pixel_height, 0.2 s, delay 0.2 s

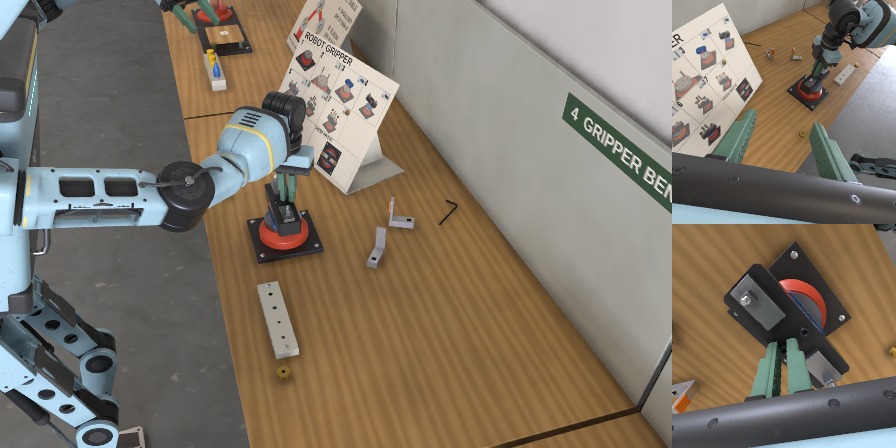R -101 818 1118, 0 100 0, -98 0 22, 9. L -313 568 1468, 62 57 -54, -65 0 -76, 60. Base. Camera 938, 0 63 78, 100 -1 0

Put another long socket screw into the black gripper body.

R287194118500500500515 L203023370500500500500 B500500500
